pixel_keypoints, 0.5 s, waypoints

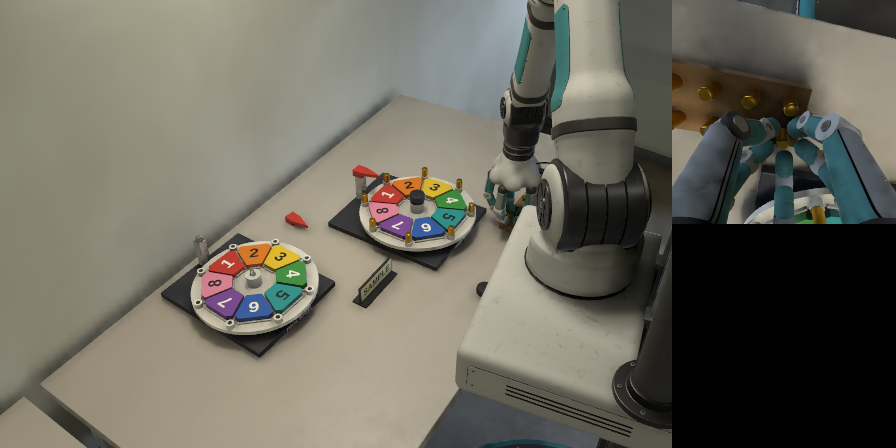R 365 -22 1364, 8 77 63, -98 18 -10, 22, tips 0 -19 147, 18 -5 147, 11 15 146, -11 15 146, -17 -6 147. Base. Camera 912, -7 -77 -63

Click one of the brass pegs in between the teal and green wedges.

R677412501677482500667484501t500509500i491503500m495493500r505493500l508503500 B500500500
